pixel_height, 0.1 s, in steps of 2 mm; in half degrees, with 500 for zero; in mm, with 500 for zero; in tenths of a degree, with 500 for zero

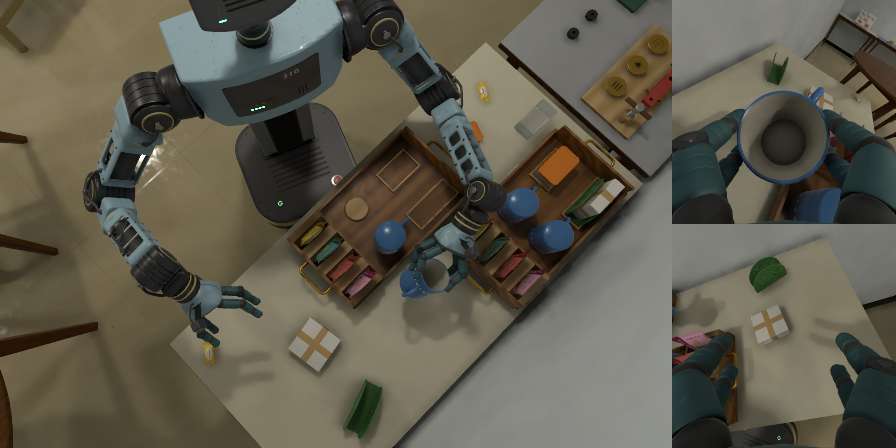R -231 1015 -59, 52 71 -48, -81 23 -54, 100, tips 19 -58 131, 19 58 131, -19 58 131, -19 -58 131. L 208 1066 40, -46 45 -76, -88 -35 32, 67, tips 19 41 131, 19 -42 131, -19 -42 131, -19 41 131. Base. Camera 2021, -1 99 15, 100 1 0

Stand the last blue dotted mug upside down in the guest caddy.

R253313505509485480501t500499500i500500500m500500500r500499500 L424272481494495525485t500488499i500519498m500519498r500482498 B500500500
